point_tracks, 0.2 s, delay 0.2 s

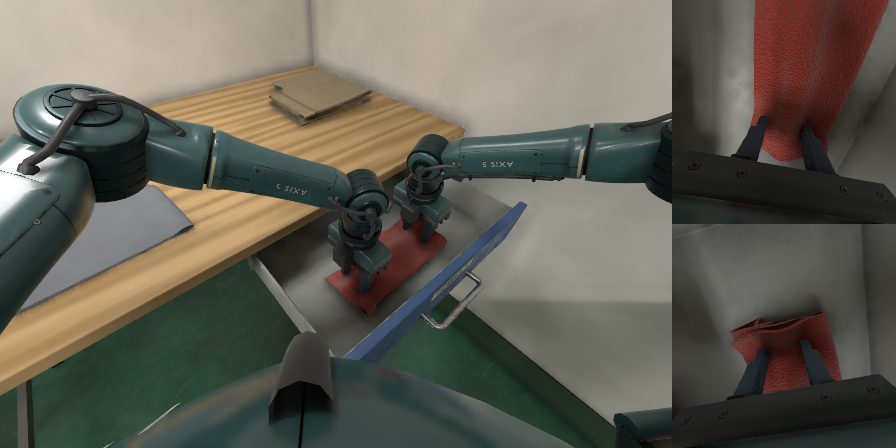R 185 16 634, 12 63 77, 63 55 -55, 44. L 38 105 544, 0 70 71, 63 55 -54, 43. Base. Head -5 46. Camera 1182, 0 -69 -72
0: (421.6, 192.9, 0.542)
1: (404.4, 222.4, 0.651)
2: (426.2, 237.9, 0.616)
10: (358.0, 235.8, 0.459)
11: (365.3, 287.0, 0.527)
12: (343.7, 266.0, 0.561)
base: (0.000, 0.000, 0.000)
head: (-0.087, 0.804)

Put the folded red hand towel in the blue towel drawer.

0: (421.4, 193.2, 0.542)
1: (402.5, 221.4, 0.655)
2: (428.1, 239.6, 0.614)
10: (358.0, 236.6, 0.460)
11: (367.4, 289.7, 0.525)
12: (341.9, 264.7, 0.566)
head: (-0.088, 0.805)
